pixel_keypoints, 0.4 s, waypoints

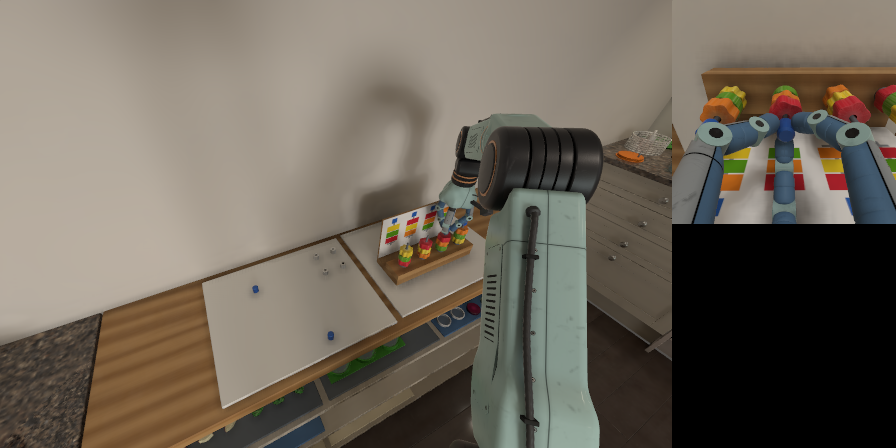R 323 8 808, 0 78 63, -100 -4 5, 13, tips 0 -13 146, 13 8 146, -12 7 146. Base. Head -27 39. Camera 662, 0 -77 -63

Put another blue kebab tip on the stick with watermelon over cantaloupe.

R623442486619497487603496488t500493500i505503500m493503500 B500500500
